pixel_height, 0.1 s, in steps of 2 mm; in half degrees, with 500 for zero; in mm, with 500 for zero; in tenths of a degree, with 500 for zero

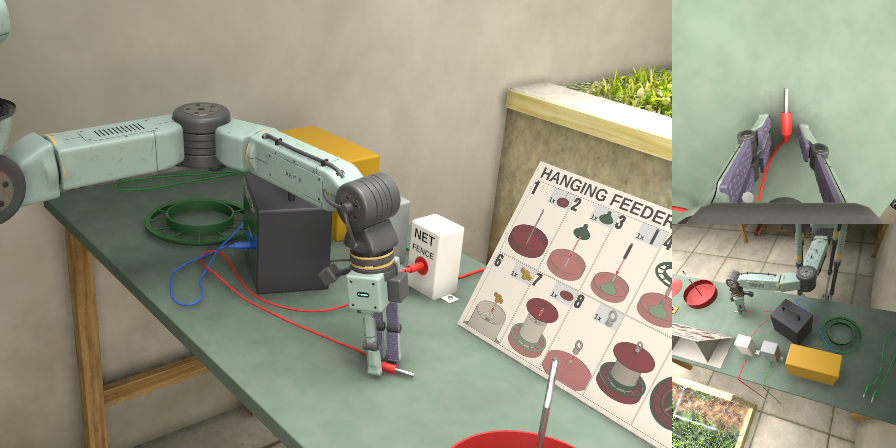R 99 663 1028, 14 99 -7, -42 0 -91, 34. Base. Camera 1465, 2 40 92, 100 -5 0

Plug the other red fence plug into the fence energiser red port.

R379356400500500500466
